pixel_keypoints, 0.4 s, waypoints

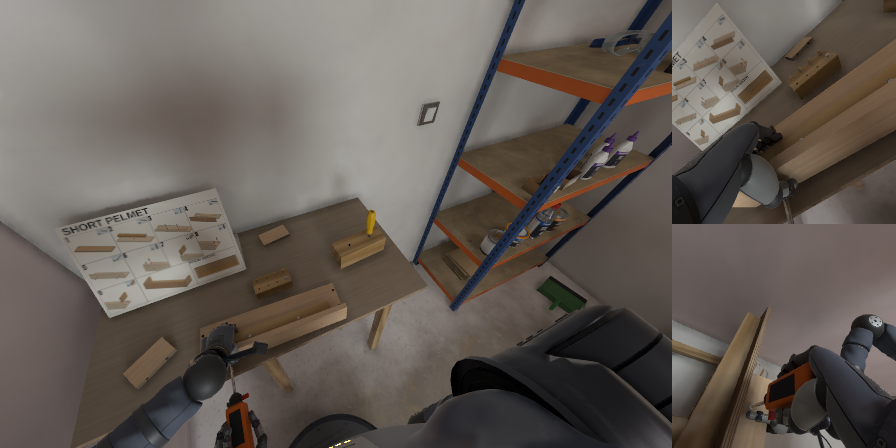R -227 468 570, -44 -67 60, -87 15 -47, 35, tips 4 20 123, 22 68 125, 5 73 125, -12 76 121, -27 69 109. L -275 343 668, -1 68 73, 40 68 -62, 52, tips 13 -23 124, 21 -89 125, 4 -91 126, -13 -92 122, -27 -92 108. Base. Camera 1603, 0 -69 -72

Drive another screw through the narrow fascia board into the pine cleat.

R414871519412777512394790524t513535489i498487496m499489497r500495500l500500500 L387668495403707500400676488t507458481i499537493m500524496r501508500l500504501 B500500500
